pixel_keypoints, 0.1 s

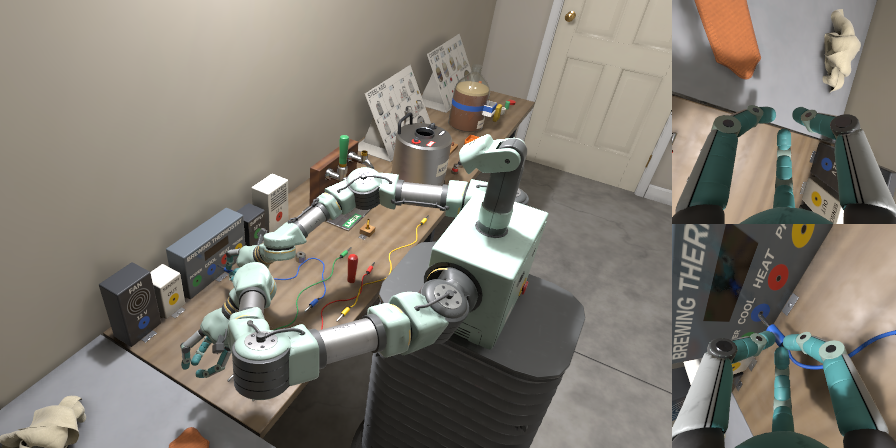R -292 139 1519, -63 35 69, 59 80 13, 9, tips 0 -20 146, 9 3 144, -7 1 143. L -313 313 1175, -60 78 20, -65 -33 -68, 23, tips 0 20 146, 17 -10 147, -17 -10 147. Base. Camera 1105, 5 -80 -59

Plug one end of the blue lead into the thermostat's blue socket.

R418561506394575506399583506t500500500i488499494m513498493 L389649500350706498368710502t500500500i500500500m500500500 B500500500
